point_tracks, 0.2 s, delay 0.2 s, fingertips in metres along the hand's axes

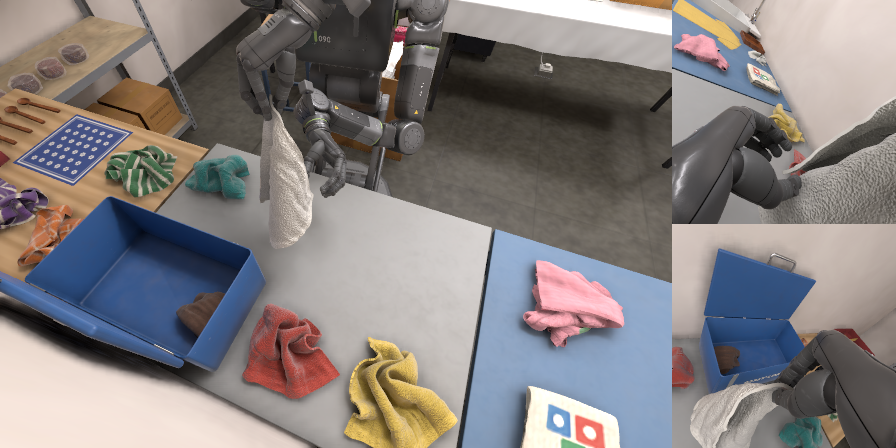R -106 -181 504, -10 69 71, -90 24 -36, 0, tips 12 37 125, 17 51 126, 4 51 125, -12 47 122, -28 49 109. L -45 -86 686, -40 87 -27, -91 -35 22, 30, tips 15 -24 124, 21 -70 125, 4 -70 125, -12 -70 122, -28 -72 109. Base. Camera 1514, 0 -54 -84
0: (264.3, 25.4, 0.419)
1: (274.9, 110.0, 0.508)
2: (262.8, 111.4, 0.501)
3 thumb: (0.012, 0.037, 0.125)
4 index: (0.017, 0.051, 0.126)
5 middle: (0.004, 0.051, 0.125)
6 ring: (-0.012, 0.047, 0.122)
7 little: (-0.028, 0.049, 0.109)
10: (336.2, 139.6, 0.719)
11: (304.0, 179.9, 0.691)
12: (324.7, 187.2, 0.680)
13 thumb: (0.015, -0.024, 0.124)
14 index: (0.021, -0.070, 0.125)
15 middle: (0.004, -0.070, 0.125)
16 ring: (-0.012, -0.070, 0.122)
17 little: (-0.028, -0.072, 0.109)
base: (0.000, 0.000, 0.000)

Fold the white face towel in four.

3 thumb: (0.017, 0.063, 0.115)
4 index: (0.019, 0.037, 0.120)
5 middle: (0.005, 0.045, 0.122)
6 ring: (-0.012, 0.048, 0.122)
10: (332.5, 147.0, 0.712)
11: (299.8, 188.0, 0.685)
12: (320.6, 195.5, 0.674)
13 thumb: (0.015, -0.023, 0.124)
15 middle: (0.004, -0.069, 0.125)
16 ring: (-0.012, -0.071, 0.122)
